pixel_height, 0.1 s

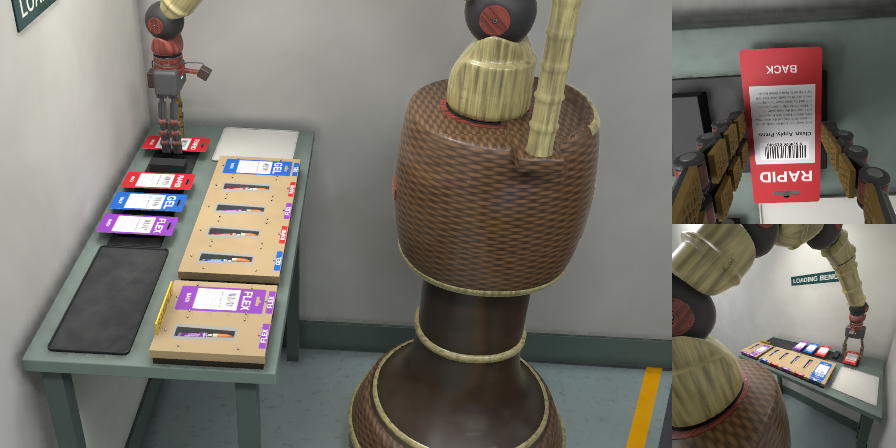R -347 830 1628, 0 100 0, 6 0 100, 65. Camera 871, 2 54 84, 100 -3 0

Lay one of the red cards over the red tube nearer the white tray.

R175137041500500500499
